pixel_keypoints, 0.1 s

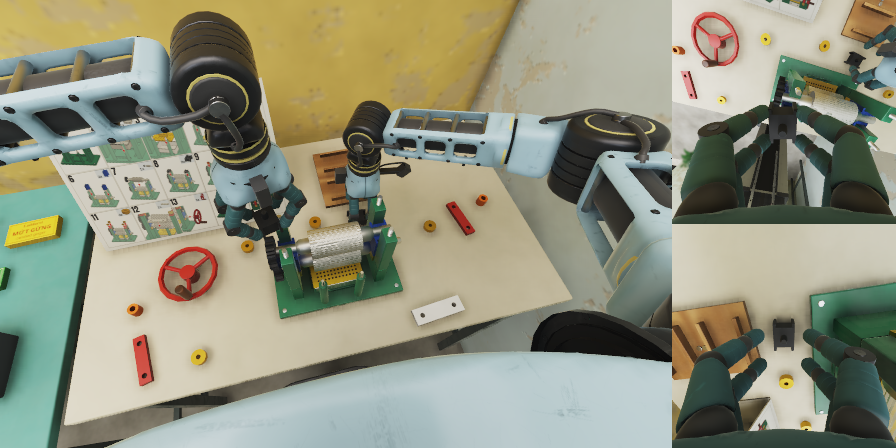R 51 -42 699, 0 50 87, 9 86 -50, 39, tips 19 -28 131, 19 28 131, -19 28 131, -19 -28 131. L -98 -11 445, -1 50 87, 88 -40 24, 25, tips 18 19 131, 19 -22 131, -19 -22 131, -19 20 130. Base. Camera 651, 0 -50 -87

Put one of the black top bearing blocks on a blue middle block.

Rt500500500i500500500m500501500r500500500 L425413539453490523432497539t500493498i500513496m500512496r500489496 B500500500
